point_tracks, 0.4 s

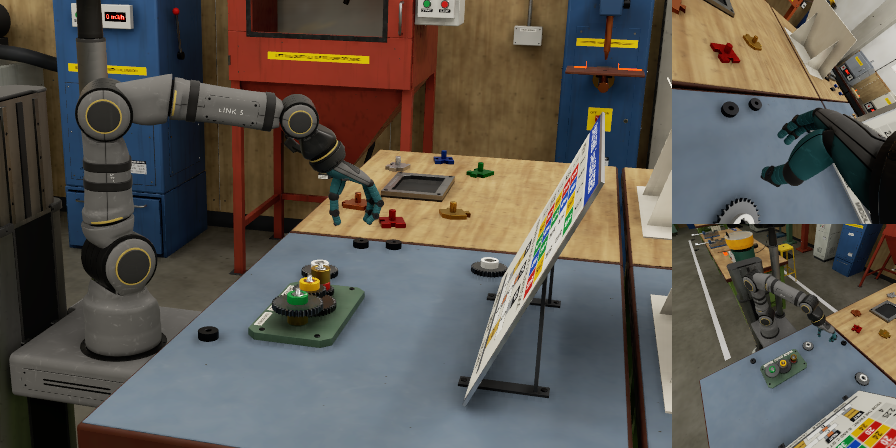R 30 -10 1662, -2 96 29, 95 -7 30, 44, tips 12 11 104, 20 68 105, 5 68 105. Base. Camera 558, 1 -96 -29
0: (353.6, 150.9, 1.627)
1: (334.6, 218.4, 1.652)
2: (368.8, 216.1, 1.671)
3: (0.012, 0.011, 0.104)
4: (0.020, 0.068, 0.105)
5: (0.005, 0.068, 0.105)
base: (0.000, 0.000, 0.000)

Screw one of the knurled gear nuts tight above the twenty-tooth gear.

0: (364.4, 156.7, 1.710)
1: (347.8, 221.9, 1.730)
2: (377.6, 217.5, 1.760)
